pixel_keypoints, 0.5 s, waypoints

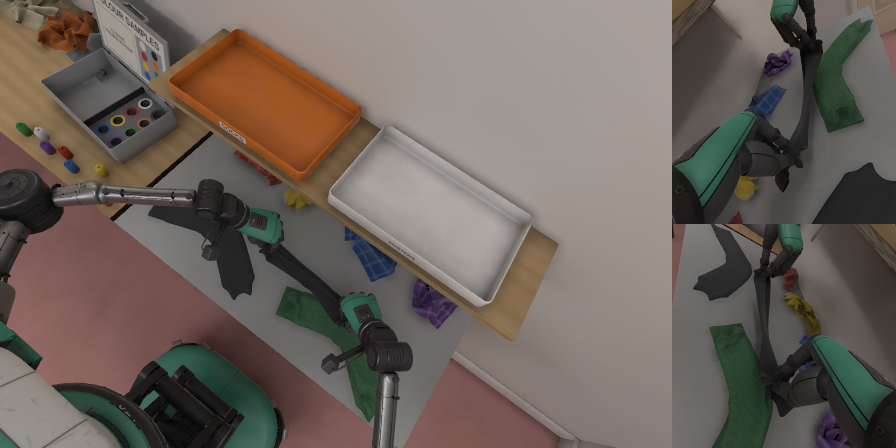R 27 217 838, -11 39 91, -29 -89 35, 0, tips 16 37 125, 22 49 125, 8 49 125, -13 47 121, -28 49 109. L -169 55 887, -11 40 91, -99 -11 -7, 0, tips 15 -41 126, 21 -54 127, 2 -48 125, -12 -47 121, -28 -49 109. Base. Camera 978, 11 -39 -91

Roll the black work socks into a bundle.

R485579523483605520480592520t505544474i495475486m497488493r500500500l500500500 L398464521401496519409497519t507453472i497528486m504512493r500499500l500499500 B500500500
